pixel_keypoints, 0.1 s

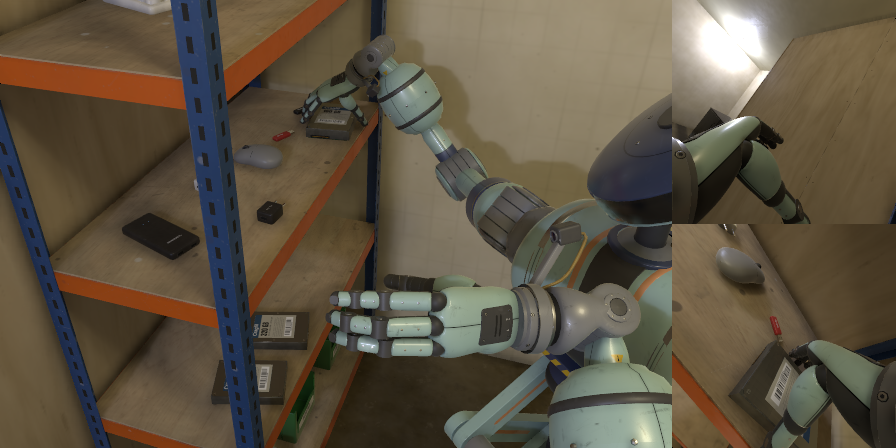R 0 -241 1509, 8 60 80, -99 -7 16, 96, tips 15 -20 120, 23 125 114, 4 122 122, -15 124 115. L 33 67 617, -88 -11 46, 47 -10 88, 96, tips 15 12 123, 21 -106 124, 4 -106 125, -13 -107 122. Camera 1037, -1 -83 -56

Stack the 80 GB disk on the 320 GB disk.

R496273490524335491475331491t501500500i500502499m500500500r500500500 L656634500
